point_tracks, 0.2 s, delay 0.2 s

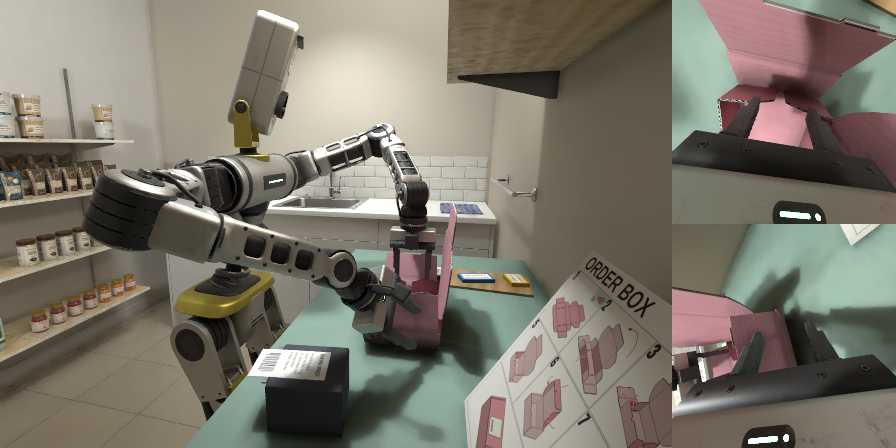R 136 185 694, 68 56 47, -25 79 -57, 58. L 196 130 986, 1 98 20, 96 4 -27, 65. Base. Camera 405, 0 -98 -20
0: (367.2, 294.0, 0.637)
1: (412.7, 305.6, 0.716)
2: (406.8, 345.6, 0.672)
10: (412.2, 227.8, 0.963)
11: (427.8, 274.6, 0.975)
12: (394.4, 272.0, 0.998)
base: (0.000, 0.000, 0.000)

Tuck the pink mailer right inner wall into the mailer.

0: (372.1, 287.1, 0.676)
1: (413.8, 292.9, 0.760)
2: (410.9, 331.2, 0.719)
10: (412.4, 231.2, 0.965)
11: (427.6, 277.9, 0.978)
12: (394.0, 274.9, 1.001)
